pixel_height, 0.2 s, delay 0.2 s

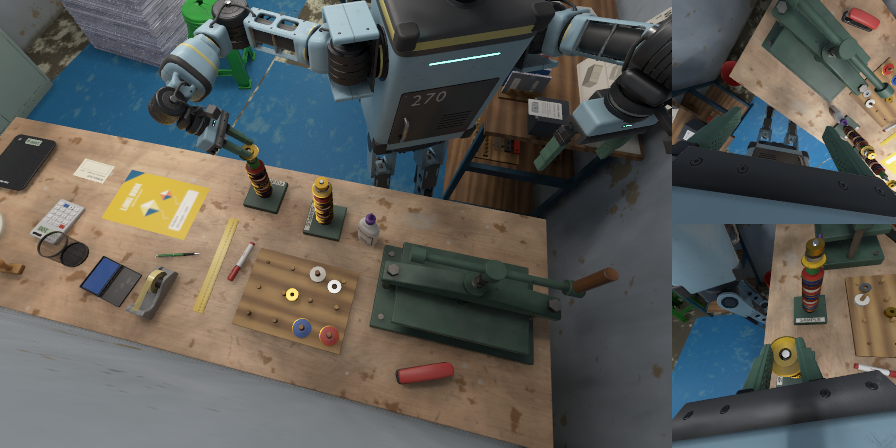R -251 723 568, 71 71 -3, -3 -1 -100, 31. L 415 489 358, 0 100 0, -98 0 -20, 110. Base. Camera 985, -1 91 42, 100 1 0

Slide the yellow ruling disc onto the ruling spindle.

R248152237500500500490 L572156496 B500500500
